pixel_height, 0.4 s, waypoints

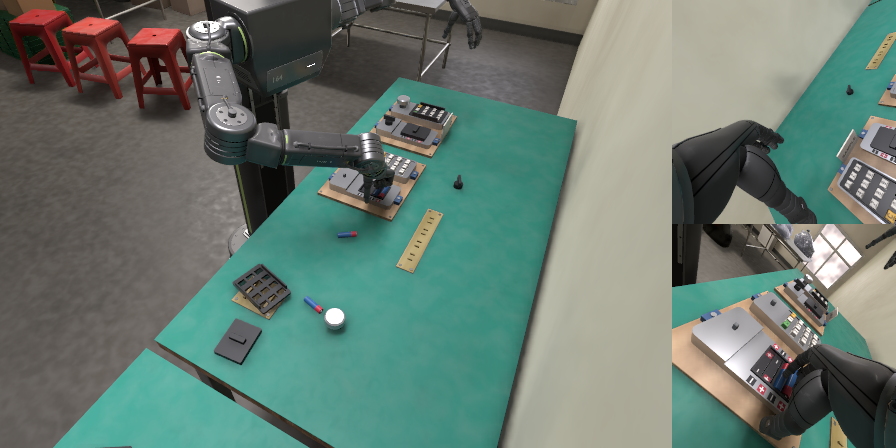R 99 718 814, -3 100 -7, 47 8 88, 36, tips 12 5 105, 13 73 105, 5 36 62, -8 34 55, -18 33 50. L 370 499 1254, 0 100 0, -69 0 73, 81, tips 13 10 103, 18 -89 104, 3 -90 105, -11 -90 102, -24 -88 86. Base. Camera 763, 0 72 70, 100 0 0

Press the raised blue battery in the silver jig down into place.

R371187065498508501502t500500500i500502500m500500500r500500500l500500500 L458040264500500500500 B500500500
